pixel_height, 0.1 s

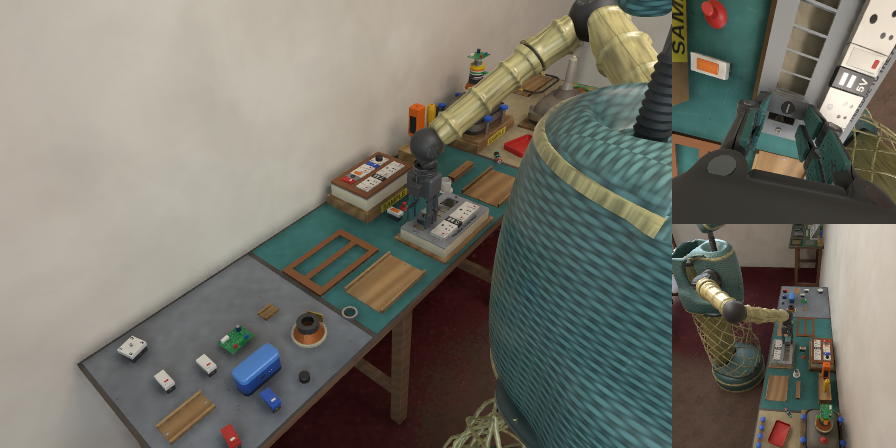R 197 854 1135, 0 100 1, 74 1 -68, 45. Camera 933, -3 61 79, 100 6 0

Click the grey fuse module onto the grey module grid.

R421216074500500500490
